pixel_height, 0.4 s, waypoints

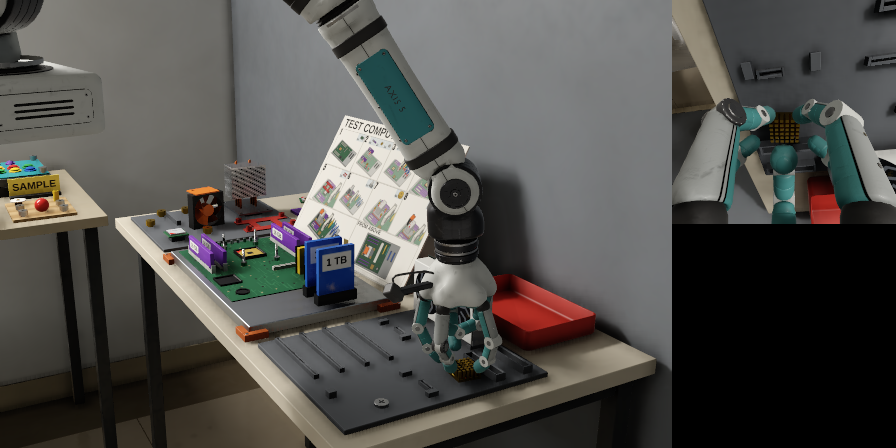R 178 510 1036, 8 100 3, 55 -7 83, 42, tips 0 -29 147, 27 -9 147, 21 30 146, 12 -17 93, -35 -12 147. Base. Camera 555, 0 29 96, 100 0 0

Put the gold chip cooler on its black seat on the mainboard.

R457363027500499500499t500500500i500500500m500500500r500500501l500501500 B500500500
